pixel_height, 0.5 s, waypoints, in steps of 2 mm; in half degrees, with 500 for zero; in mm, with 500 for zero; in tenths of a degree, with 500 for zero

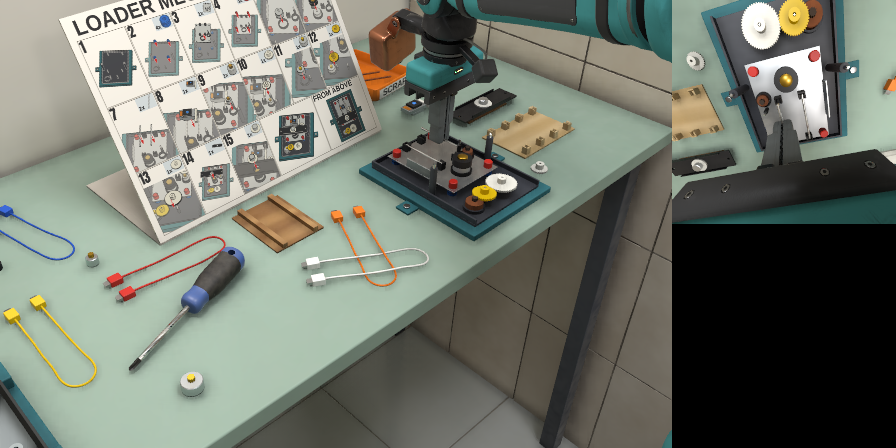R 148 552 946, 1 100 0, -74 1 -67, 1. Base. Camera 1460, 0 61 80, 100 0 0

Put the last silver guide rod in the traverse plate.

R438137449500500501499 B500500500
